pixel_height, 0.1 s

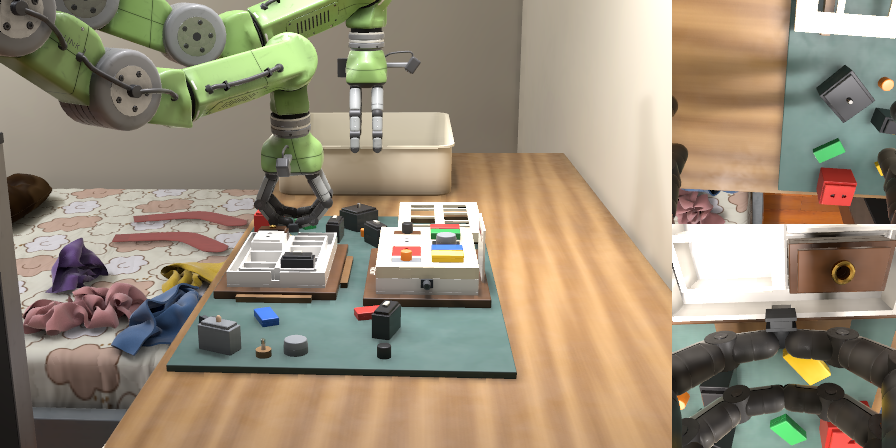R -69 381 1378, 1 99 14, -100 0 9, 3, tips 18 -10 131, 18 9 131, -18 5 130, -18 -6 129. L 48 280 1567, 0 100 0, -5 0 -100, 126, tips 18 74 147, 18 -74 147, -18 -74 147, -18 74 147. Base. Camera 430, 0 27 96, 100 2 0

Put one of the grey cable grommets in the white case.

R295224047500500500497t500506497i500491495m500492496r500507496 L366136149 B500500500
